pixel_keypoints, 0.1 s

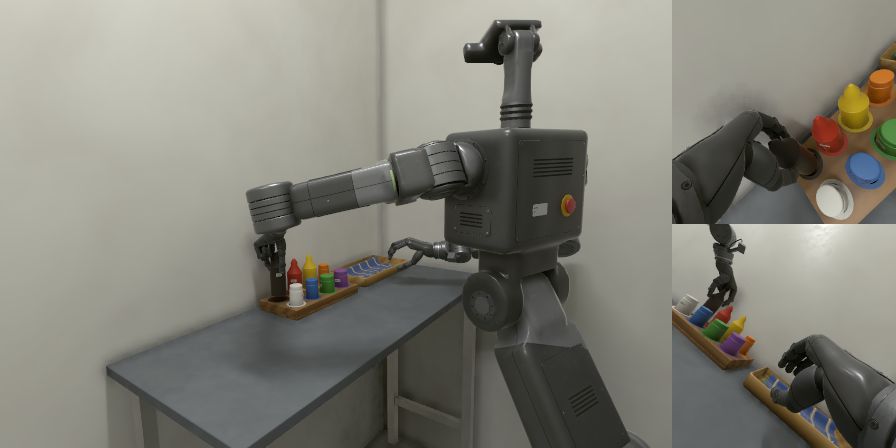R 208 131 1426, -73 62 28, -64 -77 2, 31, tips 15 24 124, 21 70 125, 4 70 125, -12 71 122, -28 73 109. L -180 131 1239, 9 98 19, 61 10 -79, 41, tips 15 -18 124, 24 -74 125, 6 -73 125, -10 -42 56, -22 -42 51. Base. Camera 448, -3 -99 -16

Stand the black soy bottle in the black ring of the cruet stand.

R585523500562561500554548500t500500500i500500500m500501500r500500500l500500500 L435508501444567506436562497t501489498i499507499m500504499r500500500l501501501 B500500500
